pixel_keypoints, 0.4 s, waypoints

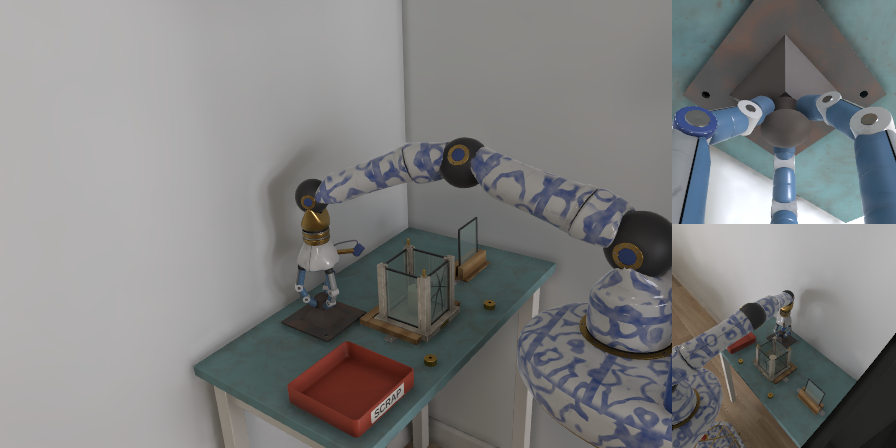R -31 171 1411, 7 92 40, -41 39 -82, 20, tips 0 -17 146, 16 10 146, -16 10 146. Base. Camera 773, -7 -91 -40

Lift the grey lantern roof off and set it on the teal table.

R481543501489607503481622499t500499500i501501500m499501500 B500500500
